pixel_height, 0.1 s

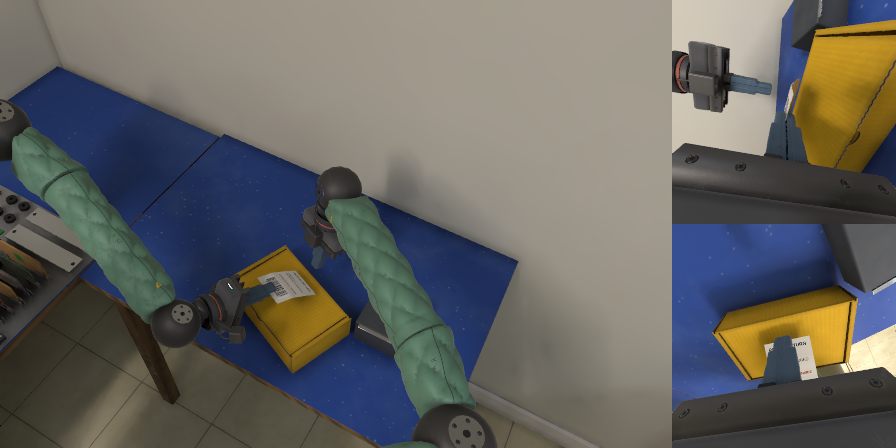R 7 1003 695, -16 98 -13, 61 0 -79, 0. L -93 999 619, 74 34 58, -27 94 -21, 0. Base. Camera 1154, 4 78 62, 100 -5 0

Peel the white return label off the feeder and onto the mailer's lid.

R317261150500500500501 L271293133500500500501
